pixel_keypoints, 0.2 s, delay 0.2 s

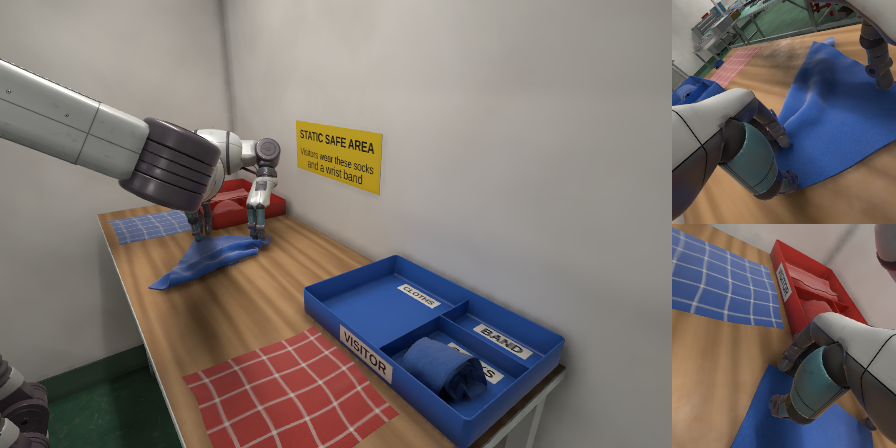R -425 25 1144, -1 93 36, -11 -36 93, 39, tips 22 28 153, 30 87 154, 6 88 154. L -242 23 1150, -2 93 36, -4 -36 93, 38, tips 21 -29 153, 30 -87 155, 6 -87 154. Base. Camera 477, 1 -93 -36

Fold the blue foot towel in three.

R360462503362522498368509506t500500500i500500500m500500500 L421460504425509508422521500t500501500i500500500 B500500500
